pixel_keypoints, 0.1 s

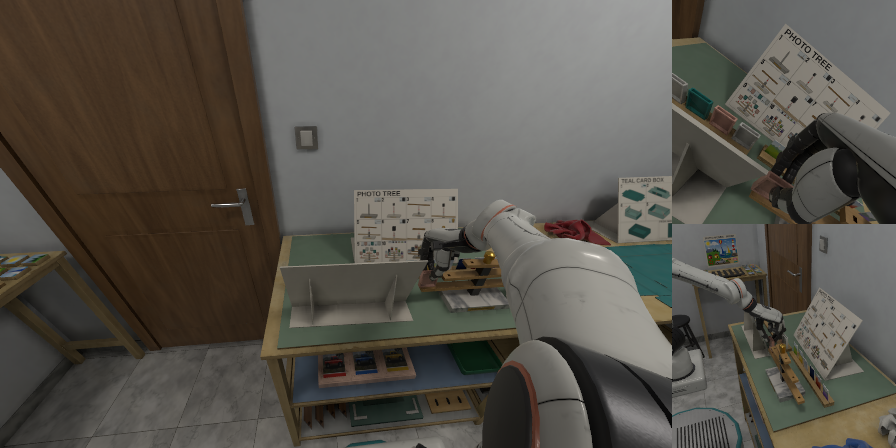R 292 145 690, 0 83 56, -9 -55 83, 12, tips 21 49 176, 33 82 178, 9 82 178, -15 61 80, -31 59 72. Base. Camera 635, 0 -85 -53

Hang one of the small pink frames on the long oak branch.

R604518491597572485591557498t500493500i500508500m500507500r500498506l500499502
